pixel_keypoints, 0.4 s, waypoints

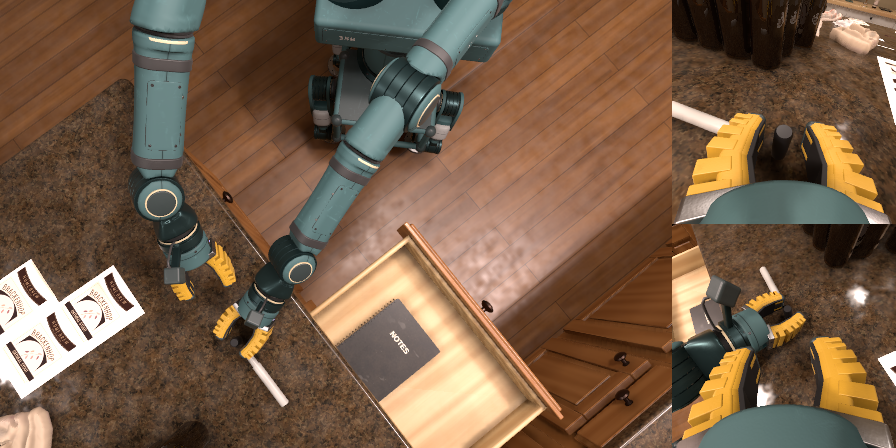R -216 99 906, 22 75 63, -94 32 -5, 47. L -186 216 1005, -56 78 27, -80 -59 7, 36. Camera 1972, 0 -11 -99

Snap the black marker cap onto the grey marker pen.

R342507501388578500353595500 L433603503389662502410687503
